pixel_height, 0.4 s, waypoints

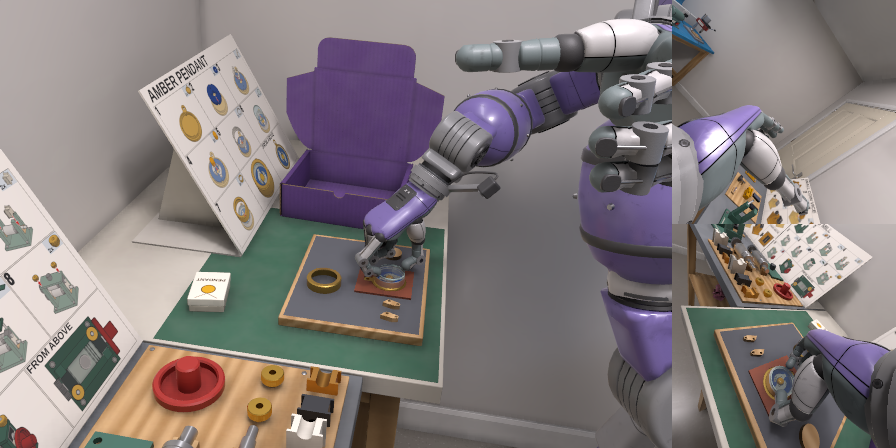R 105 508 781, -1 100 0, -91 -1 -42, 23, tips 16 20 107, 17 72 108, 7 44 67, -10 41 60. L 107 82 309, -94 2 -35, -35 3 94, 96, tips 15 12 123, 21 -106 124, 4 -106 125, -13 -107 122. Base. Camera 540, 2 48 88, 100 -5 0

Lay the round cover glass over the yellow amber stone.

R389274030500500500485t500502499i500496499m500500500 L537081458 B500500500
